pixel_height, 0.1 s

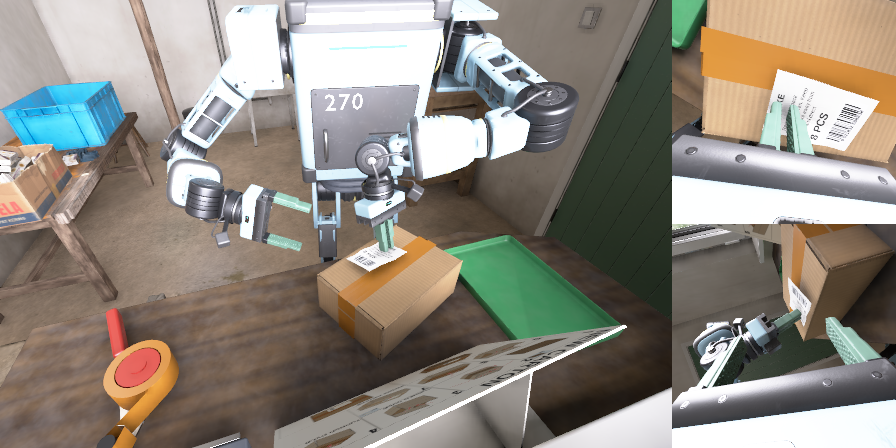R -84 396 528, 95 27 -15, -26 96 5, 98. L 106 466 551, 17 96 -20, -75 -1 -66, 9. Base. Camera 586, -1 59 81, 100 2 0

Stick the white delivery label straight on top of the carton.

R297226192500499500507 L385243122501500501501 B500500500
